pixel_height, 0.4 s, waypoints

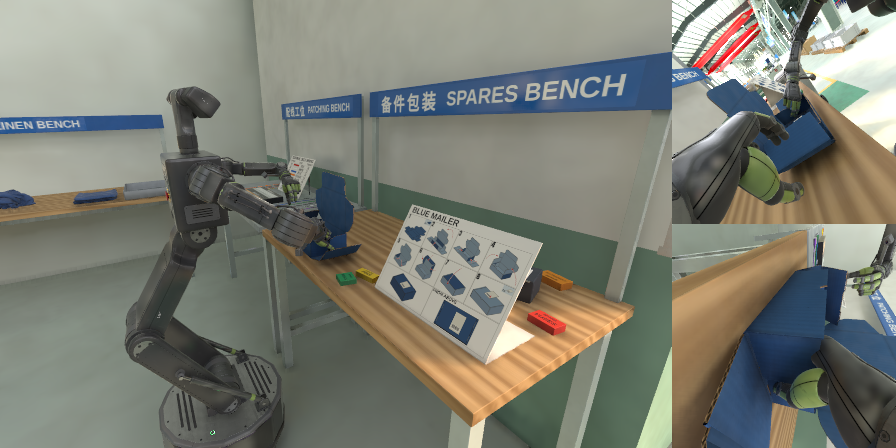R -35 514 1267, 62 68 39, -50 -3 86, 0, tips 16 41 124, 23 53 125, 7 52 125, -10 43 56, -22 42 50. L -235 391 1598, 19 91 -36, -41 41 81, 63, tips 15 -8 125, 24 -85 125, 6 -86 125, -10 -40 66, -21 -39 60. Base. Camera 543, -1 31 95, 100 3 0

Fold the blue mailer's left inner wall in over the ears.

R330247026501500498501t503534483i499490496m497479485r500499500l501498502 L295210110491499495499t500500500i500501500m500501500r500499499l500500500 B500500499
